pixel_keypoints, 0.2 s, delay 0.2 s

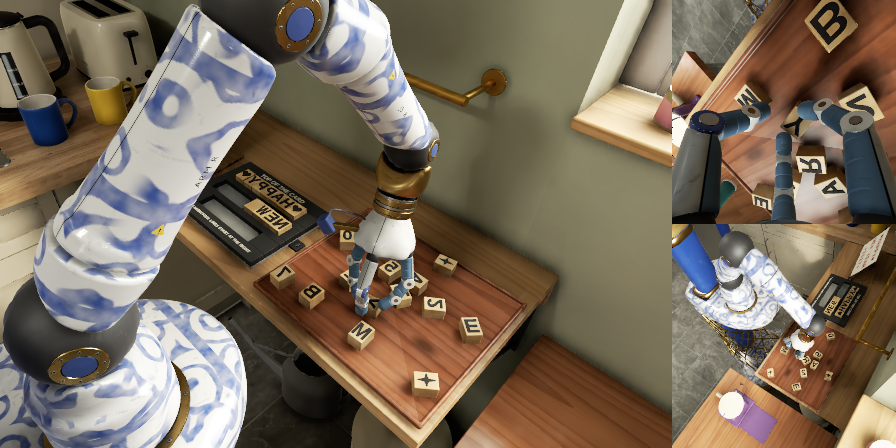R 50 117 731, -20 90 38, 42 -27 87, 32, tips 0 -24 146, 21 12 146, -21 12 146. Base. Camera 605, 4 -76 -65

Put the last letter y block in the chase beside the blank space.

R550504499528615512535602487t500507498i493497498m507497498 B500500500
